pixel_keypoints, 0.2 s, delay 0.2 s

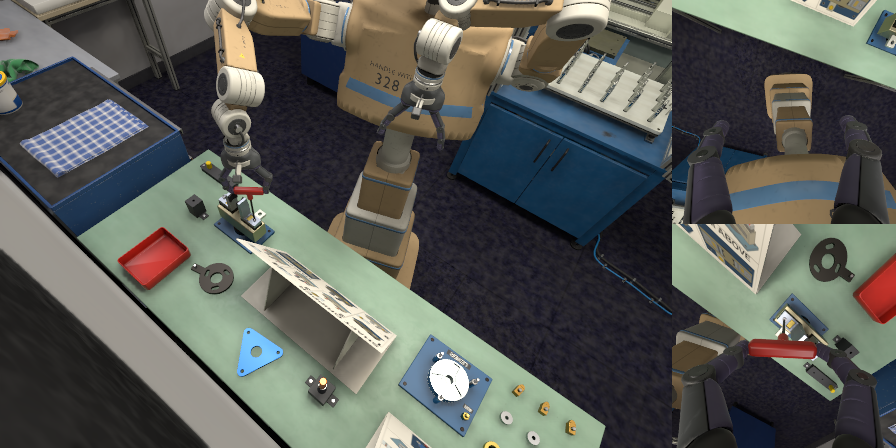R -234 -92 960, -5 57 82, -100 -1 -6, 73, tips 0 -47 146, 0 43 146. L 182 -211 877, -6 57 82, -95 -29 13, 126, tips 0 75 146, 0 -74 147. Base. Camera 1004, 6 -57 -82

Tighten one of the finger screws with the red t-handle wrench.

R403400504426448503397448504t500533493i500456486 L586306500 B500500500
